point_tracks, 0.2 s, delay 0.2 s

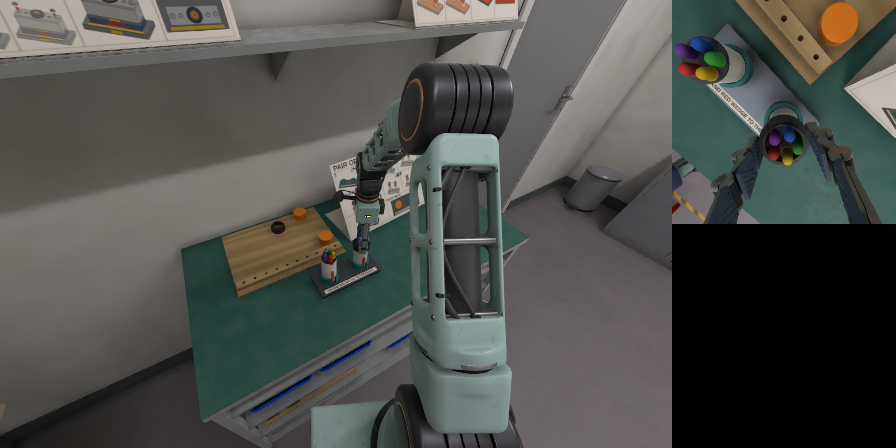R 84 55 819, -1 72 69, -1 -69 72, 55. Base. Camera 736, 0 -72 -69
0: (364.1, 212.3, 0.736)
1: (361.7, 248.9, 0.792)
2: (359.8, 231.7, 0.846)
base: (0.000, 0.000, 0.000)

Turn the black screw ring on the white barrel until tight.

0: (363.6, 212.1, 0.737)
1: (354.7, 245.9, 0.801)
2: (365.9, 234.3, 0.838)
